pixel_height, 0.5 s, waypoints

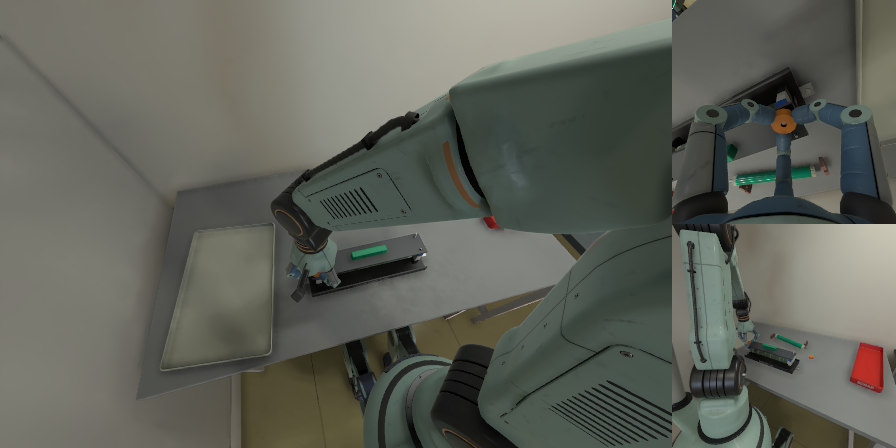R -45 504 202, 0 100 0, -73 0 68, 21, tips 0 -18 132, 16 9 132, -16 9 132. Base. Head -14 56. Camera 591, 0 83 56, 100 0 0

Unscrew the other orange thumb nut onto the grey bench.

R316270090500379500485t500509493i487491490m514493489 B500500500
